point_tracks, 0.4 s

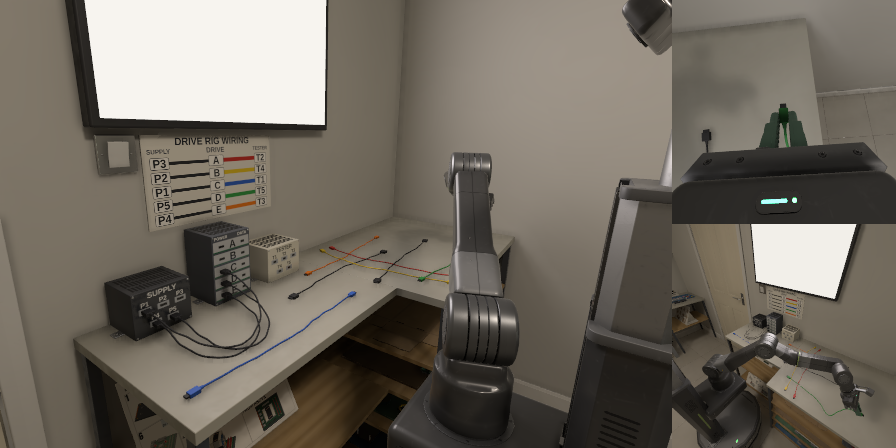R 552 -24 1447, 33 67 67, 81 16 -56, 13. Base. Camera 459, 2 -97 -25
0: (475.4, 194.6, 1.367)
1: (473.6, 216.3, 1.457)
2: (482.2, 217.5, 1.438)
base: (0.000, 0.000, 0.000)

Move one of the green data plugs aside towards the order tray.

0: (475.4, 211.6, 1.403)
1: (474.9, 233.6, 1.485)
2: (481.6, 234.8, 1.469)
